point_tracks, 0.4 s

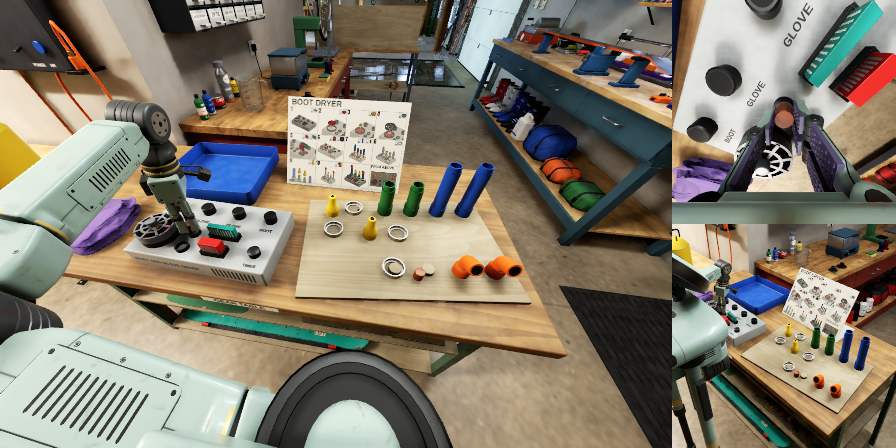R -378 -7 574, -10 72 68, 41 66 -64, 23. Base. Camera 518, 0 -69 -72
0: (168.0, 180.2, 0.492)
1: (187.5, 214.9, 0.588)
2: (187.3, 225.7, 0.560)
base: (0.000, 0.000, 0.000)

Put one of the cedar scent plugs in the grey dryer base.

0: (171.1, 182.2, 0.497)
1: (189.7, 217.1, 0.590)
2: (189.7, 226.1, 0.568)
